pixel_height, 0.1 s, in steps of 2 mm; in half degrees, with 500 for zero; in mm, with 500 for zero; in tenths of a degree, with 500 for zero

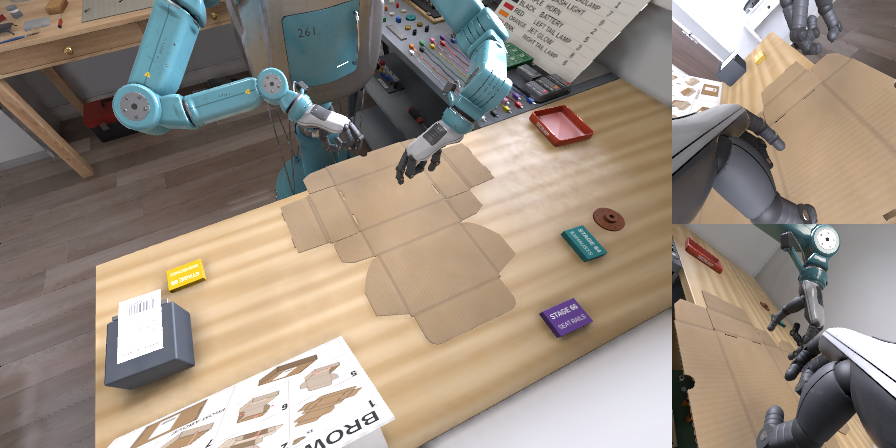R 1 549 566, 33 93 -16, 83 -36 -41, 22, tips 17 20 107, 17 70 108, 6 44 74. L 165 558 497, 0 100 0, 88 0 47, 47, tips 14 -4 123, 16 -89 124, 6 -44 74. Base. Camera 1369, -4 84 54, 100 4 0

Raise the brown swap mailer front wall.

R348151403497499494494t500502499i500499500m500499500 L411179396500500500501t501501500i500500500m500500500 B500500500
